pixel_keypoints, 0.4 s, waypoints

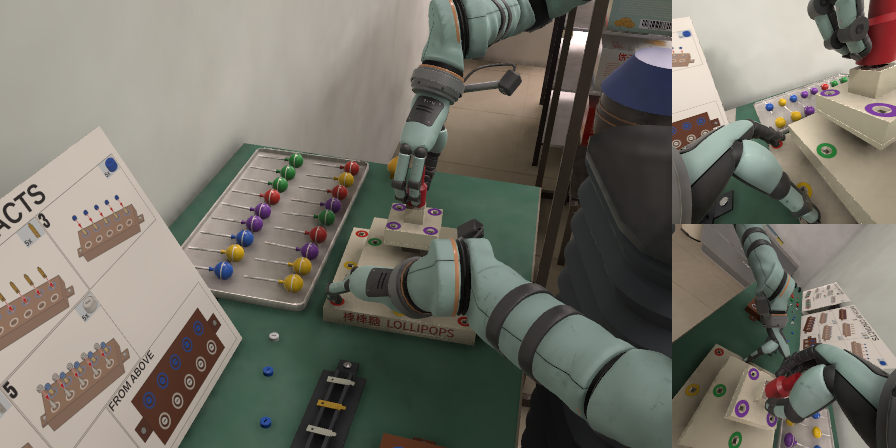R 103 -42 900, -2 84 54, -54 45 -71, 26, tips 12 21 104, 20 60 105, 5 59 105. L 51 97 900, 10 42 90, 96 20 -20, 81, tips 12 11 103, 20 -88 105, 5 -89 105. Base. Camera 1398, 2 -84 -54

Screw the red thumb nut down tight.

R587312500571433503588462495t500499500i500498500m500500500 L533566501579633501501606501t499497501i500500500m497498500 B500500500
